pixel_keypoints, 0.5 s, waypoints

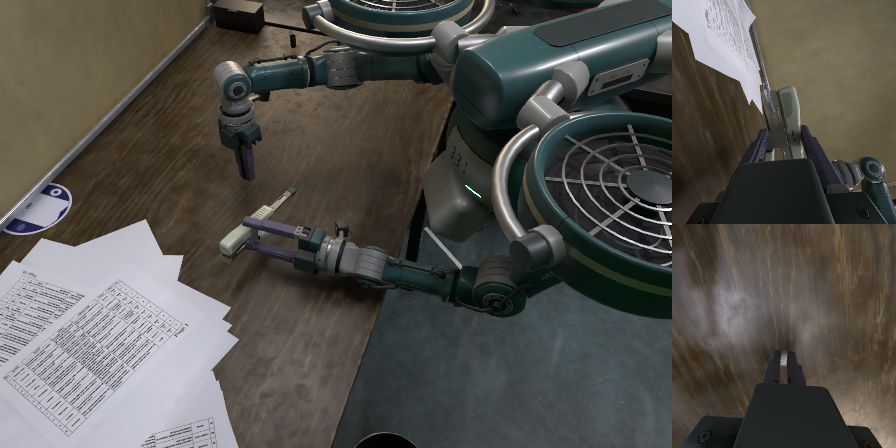R -191 -110 1169, 0 66 75, -80 -45 40, 9. L -156 18 996, -96 -24 17, 7 -73 -67, 46. Camera 834, 0 -66 -75

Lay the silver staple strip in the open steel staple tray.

R417344399429421408421413407 L476538500414496503415529497
